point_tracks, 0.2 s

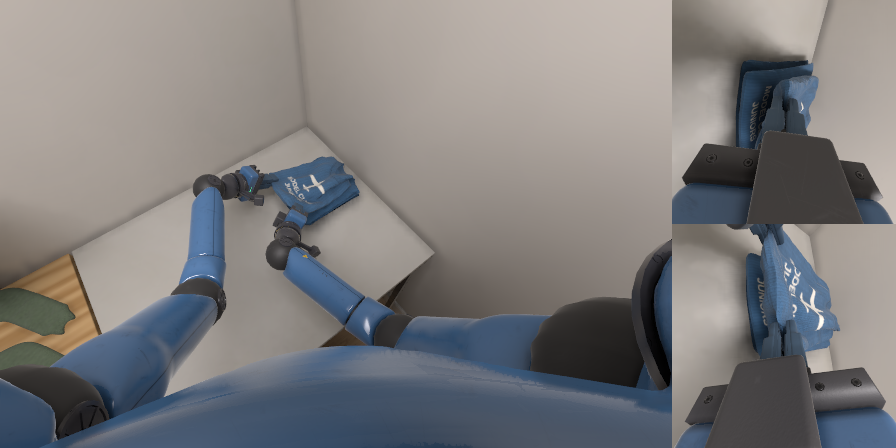R -117 -43 890, 4 -51 86, 52 -72 -45, 7. L -199 -137 940, 55 -22 81, 47 -71 -52, 6. Base. Camera 1641, 0 -49 -87
0: (288.7, 229.7, 0.787)
1: (293.5, 211.8, 0.896)
2: (297.8, 204.9, 0.884)
10: (240.7, 183.5, 0.843)
11: (272.9, 175.9, 0.933)
12: (269.9, 182.5, 0.947)
base: (0.000, 0.000, 0.000)

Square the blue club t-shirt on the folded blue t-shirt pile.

0: (289.2, 224.9, 0.771)
1: (294.1, 207.1, 0.880)
2: (298.4, 200.3, 0.868)
10: (239.7, 177.2, 0.825)
11: (272.5, 170.6, 0.916)
12: (269.3, 177.4, 0.929)
